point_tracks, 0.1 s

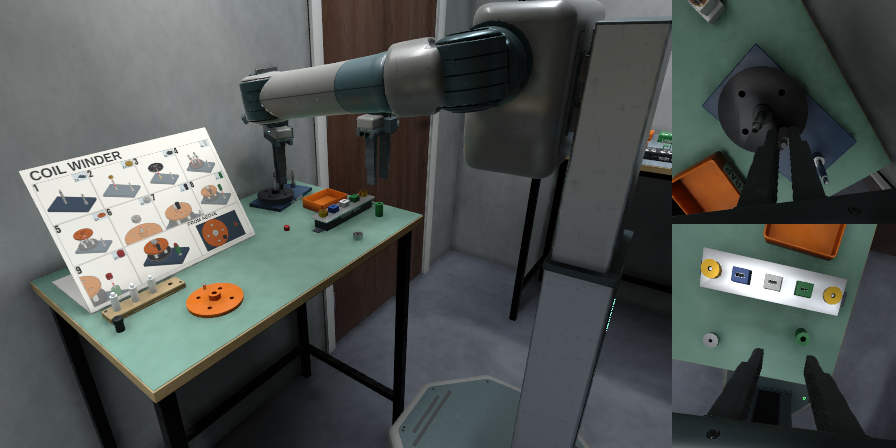R 110 -124 1168, 3 90 43, 59 -36 72, 48. L -167 -137 1363, 3 90 42, -43 -37 82, 12. Base. Camera 514, -3 -90 -43
0: (377.4, 130.4, 1.117)
1: (369.9, 179.6, 1.143)
2: (383.5, 172.2, 1.192)
10: (277.0, 139.7, 1.312)
11: (278.7, 176.8, 1.377)
12: (282.2, 179.8, 1.350)
base: (0.000, 0.000, 0.000)

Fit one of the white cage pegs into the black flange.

0: (377.5, 130.3, 1.117)
1: (369.9, 179.6, 1.143)
2: (383.6, 172.2, 1.193)
10: (277.1, 141.0, 1.314)
11: (279.4, 178.6, 1.373)
12: (281.6, 180.5, 1.357)
